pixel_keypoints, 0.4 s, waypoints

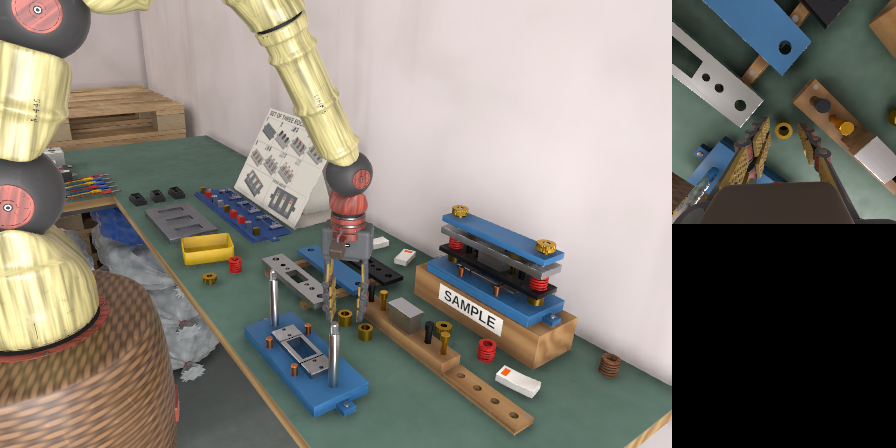R 19 167 1000, -2 92 38, 98 9 -18, 45. Base. Camera 570, 2 -92 -38

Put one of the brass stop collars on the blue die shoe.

R510543500499624497518627503 B500501500
